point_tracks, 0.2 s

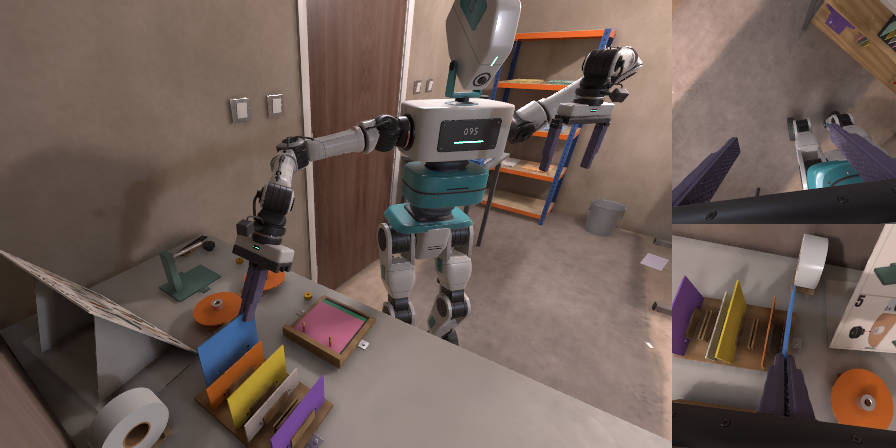R -194 195 675, -27 96 7, -84 -27 48, 2. L 655 -168 890, 0 88 47, -98 9 -17, 128. Base. Camera 623, 0 -88 -47
0: (259.6, 260.4, 0.666)
1: (249.2, 315.3, 0.670)
2: (242.0, 311.1, 0.680)
10: (579.9, 120.6, 0.833)
11: (542.0, 165.8, 0.877)
12: (586.3, 162.6, 0.902)
base: (0.000, 0.000, 0.000)

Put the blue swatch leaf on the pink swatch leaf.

0: (269.4, 252.0, 0.682)
1: (255.5, 305.5, 0.680)
2: (248.3, 301.8, 0.688)
10: (579.9, 120.6, 0.833)
11: (542.0, 165.8, 0.877)
12: (586.4, 162.6, 0.902)
